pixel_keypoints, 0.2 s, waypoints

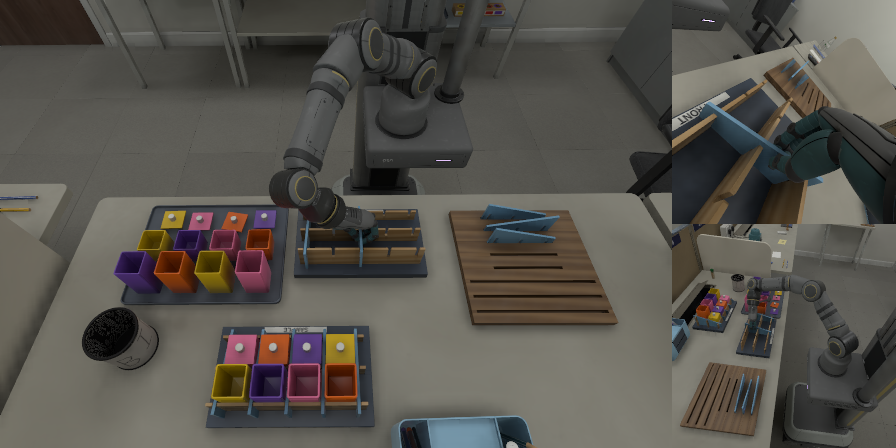R 52 28 735, 9 54 83, 100 -5 -7, 0, tips 13 34 103, 20 44 105, 5 44 105. Base. Camera 694, -1 -55 -83

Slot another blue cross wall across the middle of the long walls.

R522471508519521507528520507t507538474i494479488m498478484 B500500500
